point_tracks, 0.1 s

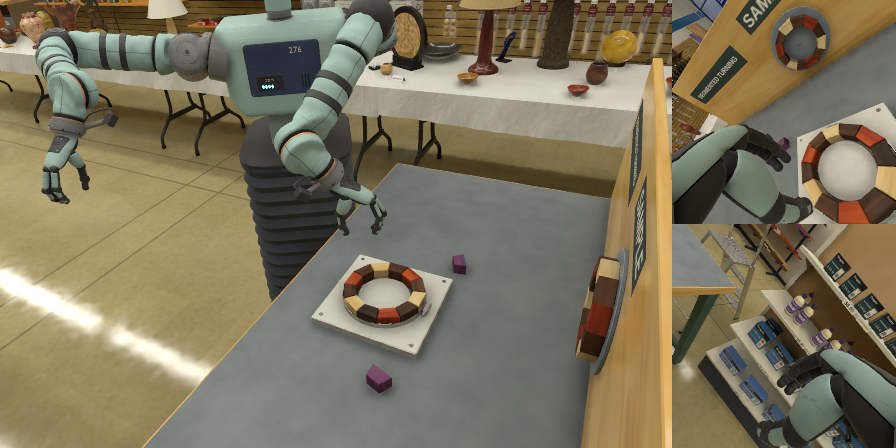R -538 -66 945, 7 82 56, -37 55 -75, 41, tips 12 12 104, 17 66 105, 4 67 105. L 47 10 889, 8 83 56, -100 8 2, 42, tips 13 -12 104, 17 -67 105, 3 -66 105. Base. Camera 676, -8 -83 -56
0: (48.6, 136.9, 0.877)
1: (85.0, 183.9, 0.968)
2: (61.2, 198.7, 0.922)
3: (0.012, 0.012, 0.104)
4: (0.017, 0.066, 0.105)
5: (0.004, 0.067, 0.105)
10: (356.2, 173.5, 0.822)
11: (343.5, 229.7, 0.890)
12: (375.5, 227.0, 0.889)
13: (0.013, -0.012, 0.104)
14: (0.017, -0.067, 0.105)
15: (0.003, -0.066, 0.105)
base: (0.000, 0.000, 0.000)

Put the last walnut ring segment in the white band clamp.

0: (48.7, 136.9, 0.877)
1: (85.1, 184.0, 0.967)
2: (61.4, 198.7, 0.921)
3: (0.013, 0.012, 0.104)
10: (350.4, 171.4, 0.822)
11: (338.1, 227.6, 0.890)
12: (370.1, 224.9, 0.889)
